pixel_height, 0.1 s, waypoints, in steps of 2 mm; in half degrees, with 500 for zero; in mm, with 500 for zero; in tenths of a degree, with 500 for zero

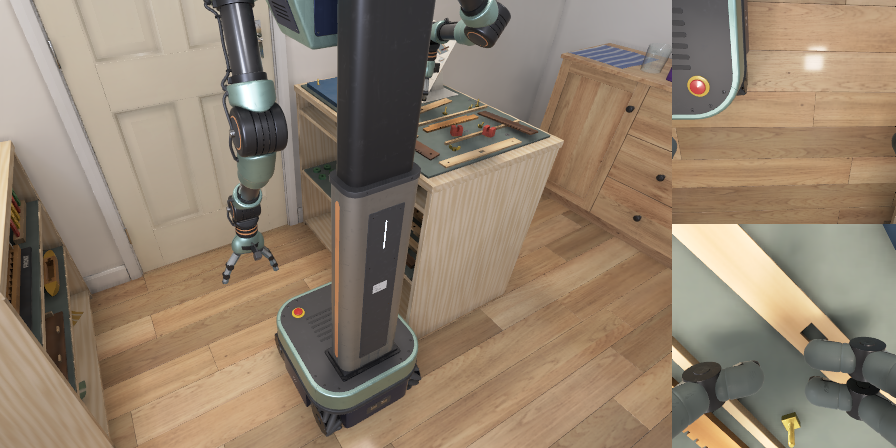R 330 611 1530, -1 100 -2, 7 2 100, 21, tips 0 -19 129, 12 19 131, -12 19 131. L -248 871 864, -5 100 -3, -88 -6 -47, 126, tips 0 75 145, 12 -74 147, -12 -74 147. Base. Camera 1480, 0 62 78, 100 0 0

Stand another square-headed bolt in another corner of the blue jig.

R435098434501534499499t500500500i500500500m500500500 L249271304500500500500 B501500500
